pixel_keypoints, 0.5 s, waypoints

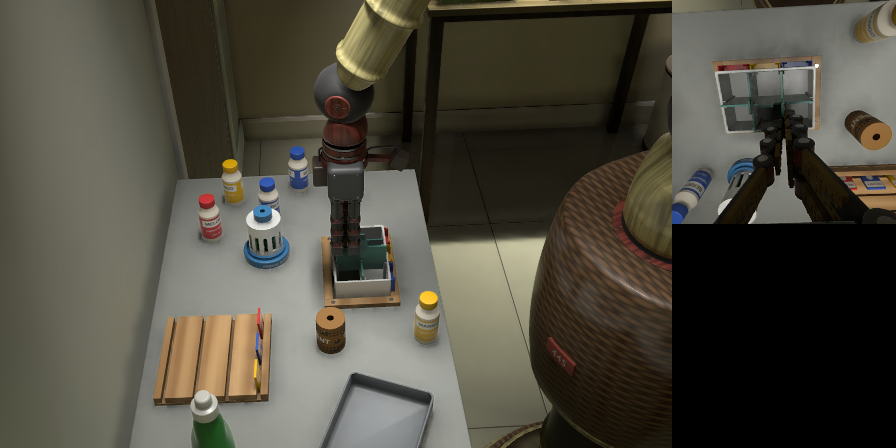R 15 30 1211, 1 75 66, 4 66 -75, 2. Base. Camera 914, -2 -75 -66

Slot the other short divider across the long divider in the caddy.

R508448507508530505508540508 B500500500
